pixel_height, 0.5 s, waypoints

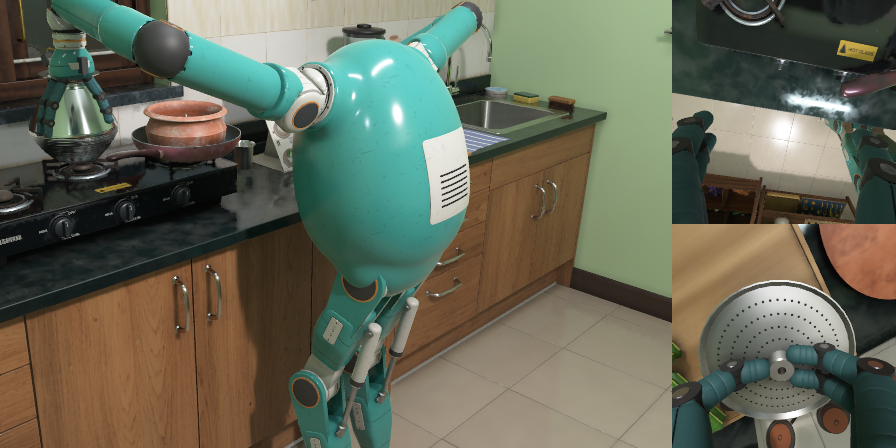R 144 595 2294, -7 100 -3, -95 -7 -31, 13, tips 0 -19 129, 12 10 131, -12 12 131. L -501 362 1464, 0 100 0, 59 0 81, 126, tips 0 75 145, 12 -74 147, -12 -74 147. Base. Camera 661, 1 36 93, 100 -3 0

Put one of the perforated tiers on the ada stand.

R376136076500500500487t500512494i500491493m500490495 L076122299 B500500500
